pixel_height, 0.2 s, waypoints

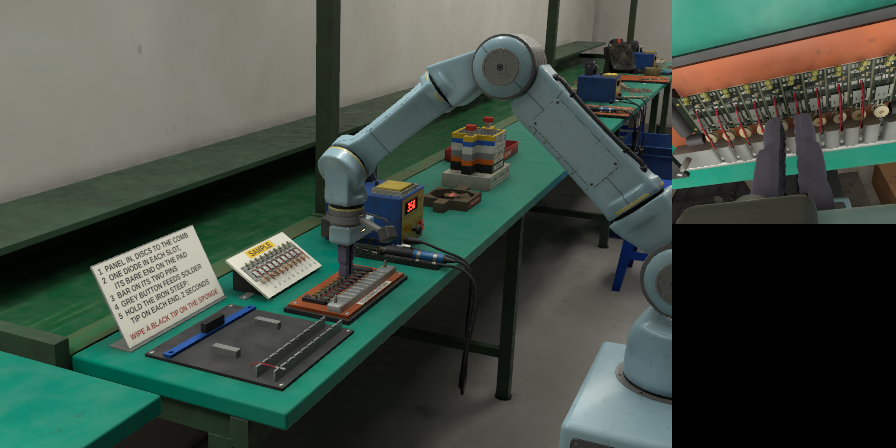R 22 502 1435, 0 100 1, 44 0 90, 8. Base. Camera 546, 0 28 96, 100 -1 0

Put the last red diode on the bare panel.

R333278044500500500501 B500500500
